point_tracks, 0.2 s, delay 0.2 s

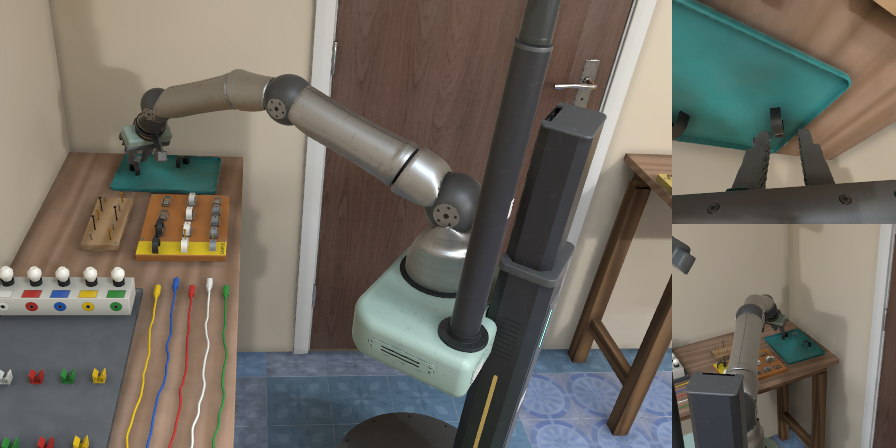R -497 -167 1682, -44 45 78, -79 23 -57, 27. Base. Camera 866, 8 -84 -53
0: (147.2, 129.7, 1.588)
1: (145.7, 154.8, 1.695)
2: (127.9, 158.0, 1.668)
base: (0.000, 0.000, 0.000)

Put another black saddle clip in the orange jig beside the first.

0: (146.4, 131.9, 1.625)
1: (142.5, 151.9, 1.734)
2: (125.8, 156.2, 1.706)
